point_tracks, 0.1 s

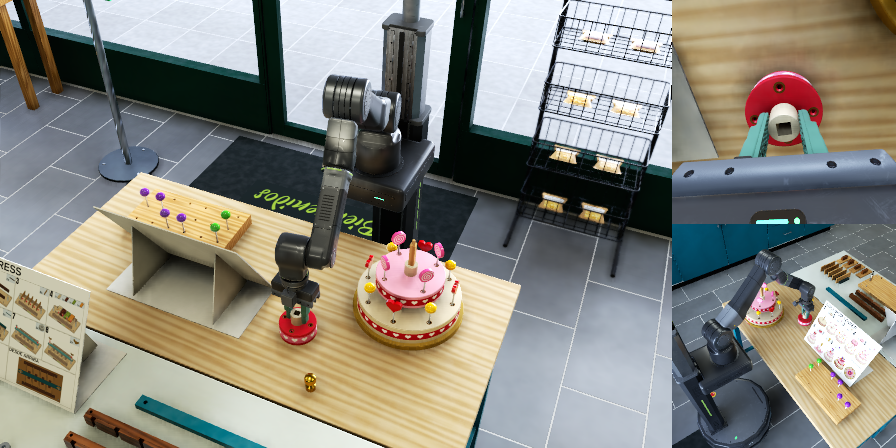R -97 230 1706, 1 76 65, 90 28 -34, 33. Base. Camera 1346, -1 -76 -65
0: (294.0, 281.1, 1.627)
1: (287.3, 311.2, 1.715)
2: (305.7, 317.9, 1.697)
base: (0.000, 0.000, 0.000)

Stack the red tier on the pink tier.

0: (293.9, 279.7, 1.625)
1: (288.8, 310.5, 1.710)
2: (303.8, 316.0, 1.696)
